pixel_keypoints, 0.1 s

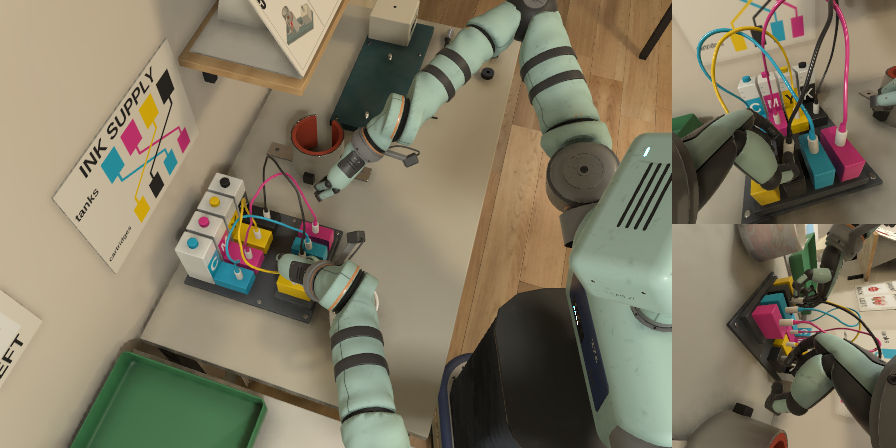R -20 -76 1028, -45 13 88, -59 70 -40, 15, tips 13 20 91, 14 59 92, 6 37 62. L -62 65 965, 8 -4 100, 99 13 -8, 2, tips 14 -28 90, 15 -48 92, 6 -37 55. Base. Camera 1739, 0 -50 -87

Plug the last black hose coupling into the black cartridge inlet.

R519419501495428502482449500t500500500i500500500m500500500 L454564503470553503461550502t501498499i500500499m500500505 B500500500
